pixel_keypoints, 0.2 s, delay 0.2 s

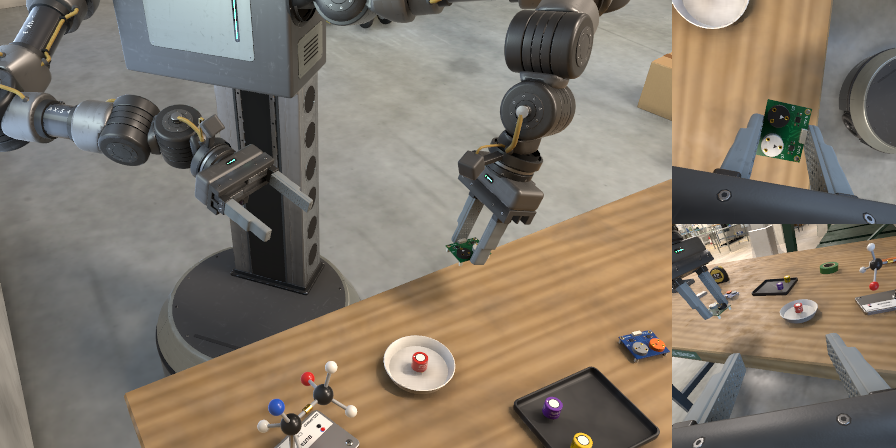R -73 -11 883, 76 57 -32, -62 47 -63, 76. L 187 30 885, -30 83 48, -39 -56 73, 39. Camera 640, 1 -80 -61

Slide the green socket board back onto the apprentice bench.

R387417500469465500423513500 L715421513670520503676533534
